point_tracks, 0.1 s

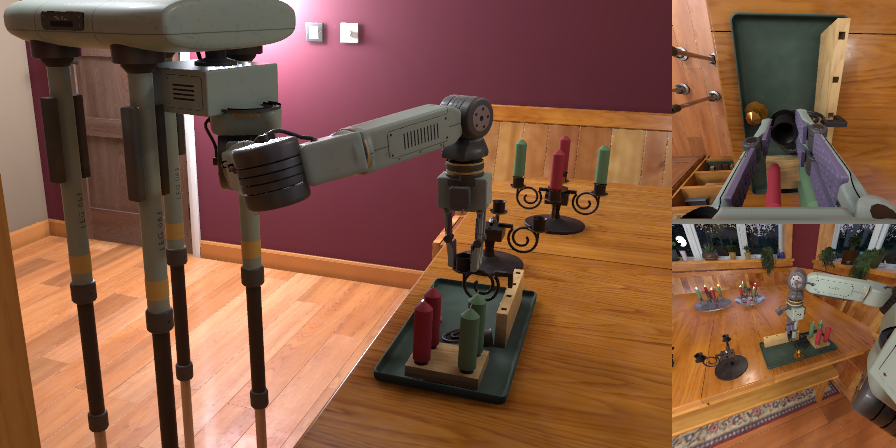R 224 58 1217, 5 96 29, 93 7 -37, 28. Base. Camera 1324, 0 -95 -30
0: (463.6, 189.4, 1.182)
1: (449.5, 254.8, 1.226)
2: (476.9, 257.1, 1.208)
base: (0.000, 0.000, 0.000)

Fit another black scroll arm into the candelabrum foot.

0: (462.2, 171.1, 1.208)
1: (451.9, 236.0, 1.250)
2: (470.9, 237.5, 1.237)
